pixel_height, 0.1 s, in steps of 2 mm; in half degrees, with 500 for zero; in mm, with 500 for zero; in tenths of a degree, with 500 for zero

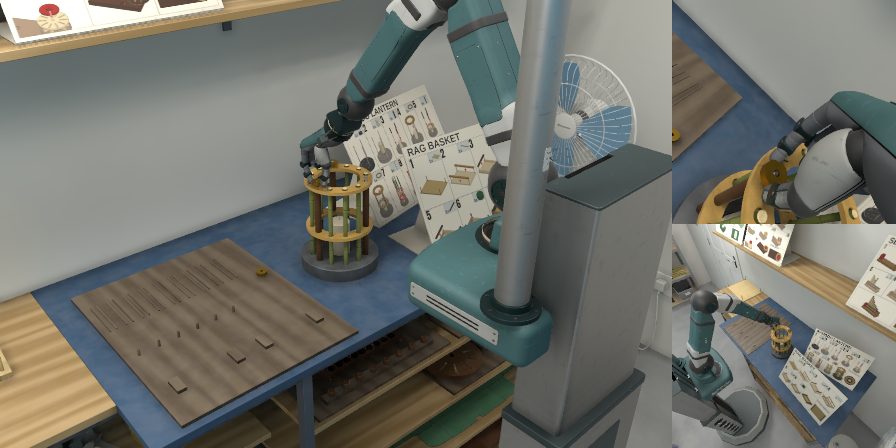R -55 668 1419, 0 100 0, -67 0 74, 10, tips 10 29 124, 20 62 126, 7 45 69. Base. Camera 1764, -1 48 88, 100 2 0

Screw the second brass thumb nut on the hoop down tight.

R316178549500500500490t506506499i497495499m500500499 B500500500
